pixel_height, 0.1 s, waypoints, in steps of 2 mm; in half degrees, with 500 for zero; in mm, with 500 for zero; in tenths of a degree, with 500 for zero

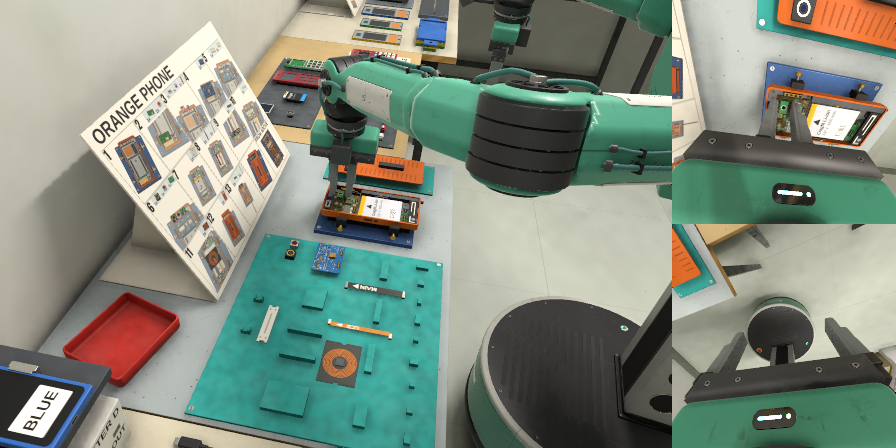R 353 447 1028, 0 100 0, 34 0 94, 110. L 40 557 769, 0 100 0, 98 0 -19, 18. Base. Camera 1406, 4 64 77, 100 -6 0

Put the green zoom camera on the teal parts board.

R493077479 L340188422500499500500 B500500500
